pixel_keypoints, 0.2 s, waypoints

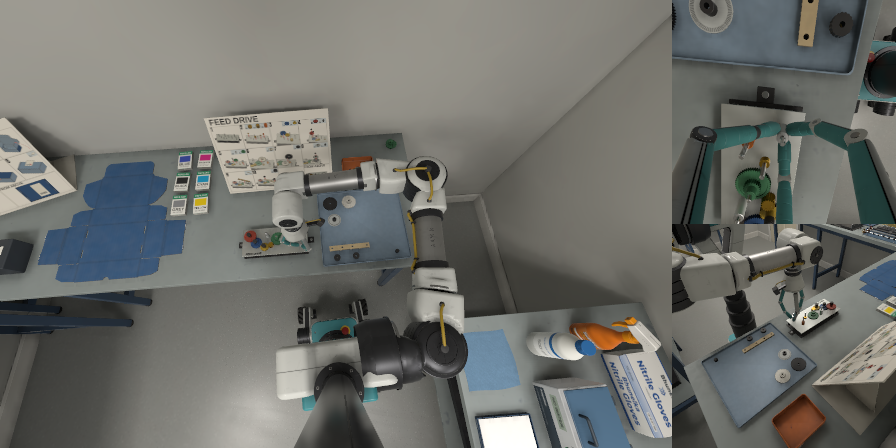R -124 70 974, 0 36 93, -32 88 -34, 9, tips 0 -11 199, 8 5 199, -11 7 199. Base. Camera 1790, 0 -36 -93

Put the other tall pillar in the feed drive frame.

R460512505466525503464531506t500506498i490496496m510493496 B500500500
